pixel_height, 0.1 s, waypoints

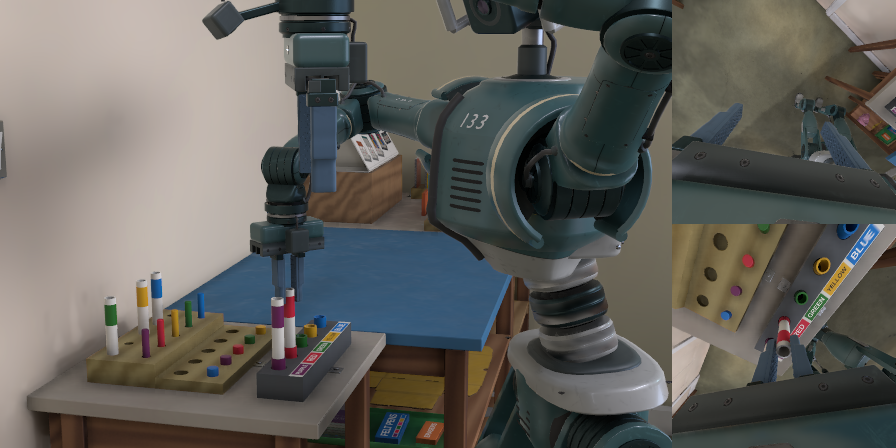R -80 425 1585, 1 100 0, 87 0 50, 18. L -19 127 914, 0 100 0, -12 0 99, 110. Base. Camera 563, 0 19 98, 100 1 0

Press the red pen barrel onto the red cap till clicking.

R288298130500501501482 L314168436 B500500500
